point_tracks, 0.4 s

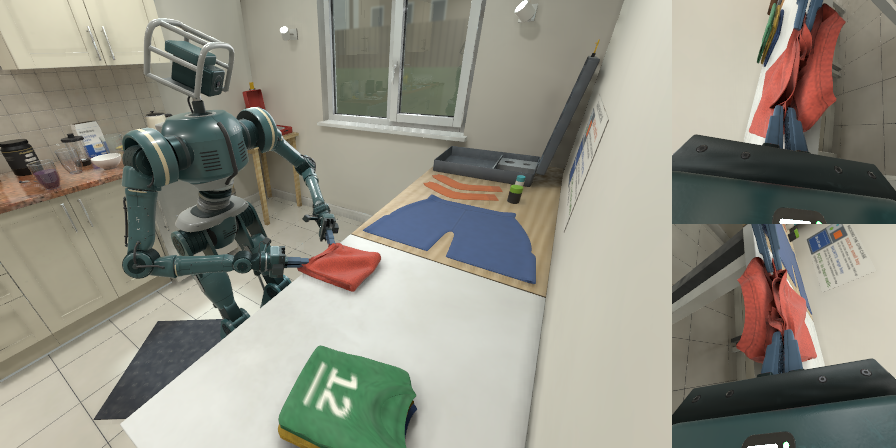R -108 135 1052, 97 4 25, 19 -76 -62, 4. L -16 77 1148, 22 64 -73, -19 77 61, 5. Base. Camera 1460, -3 -87 -49
0: (269.2, 261.1, 1.022)
1: (303.7, 263.8, 1.059)
2: (304.6, 259.1, 1.045)
10: (324.8, 223.1, 1.236)
11: (330.3, 245.5, 1.155)
12: (331.5, 240.8, 1.140)
base: (0.000, 0.000, 0.000)

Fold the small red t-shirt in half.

0: (269.1, 261.1, 1.022)
1: (303.7, 263.4, 1.058)
2: (304.5, 259.5, 1.045)
10: (324.8, 223.0, 1.236)
11: (330.3, 245.7, 1.156)
12: (331.6, 240.6, 1.140)
